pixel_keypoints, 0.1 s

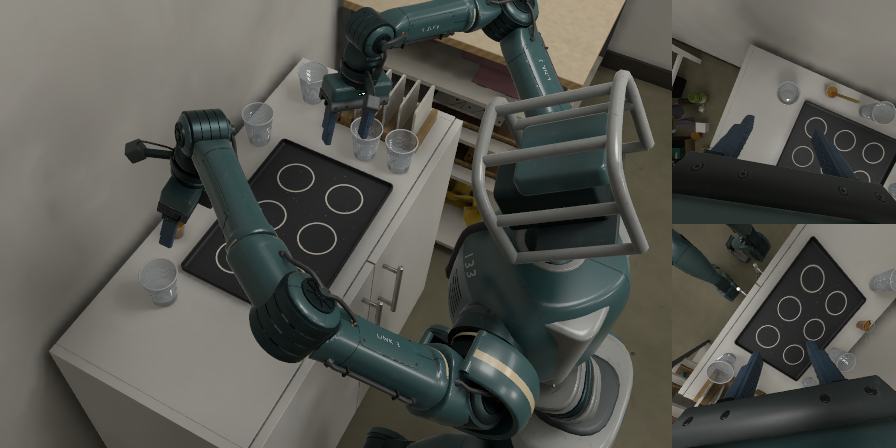R 17 -160 1321, -17 68 71, -90 19 -40, 61. L -245 -8 1167, -32 55 77, 30 -71 64, 80. Base. Camera 2002, 3 -60 -80

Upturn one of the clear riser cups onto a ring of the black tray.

R511269512518352507473352510 L334419516325453511307522511 B500500500
